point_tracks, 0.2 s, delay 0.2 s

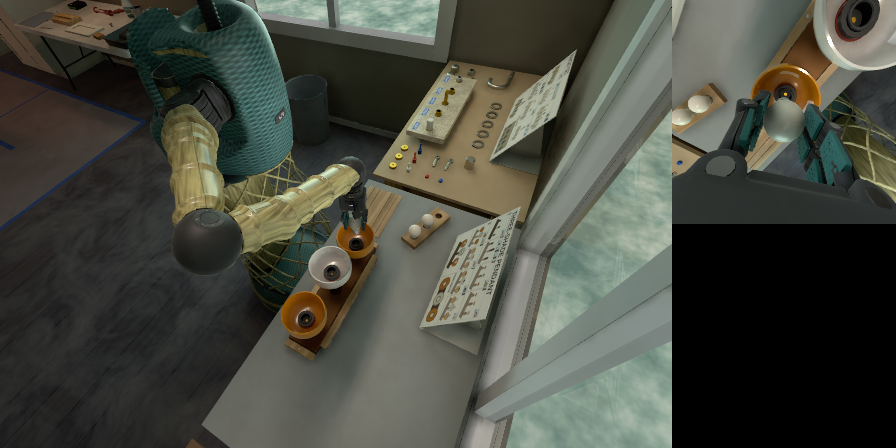R 64 -9 1125, 10 60 79, -98 -6 17, 45. Base. Camera 1144, -10 -60 -80
0: (351.8, 196.9, 1.030)
1: (363.6, 220.9, 1.119)
2: (344.6, 219.9, 1.130)
base: (0.000, 0.000, 0.000)

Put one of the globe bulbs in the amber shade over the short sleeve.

0: (351.6, 210.9, 1.080)
1: (362.1, 232.9, 1.170)
2: (345.5, 231.7, 1.180)
base: (0.000, 0.000, -0.001)
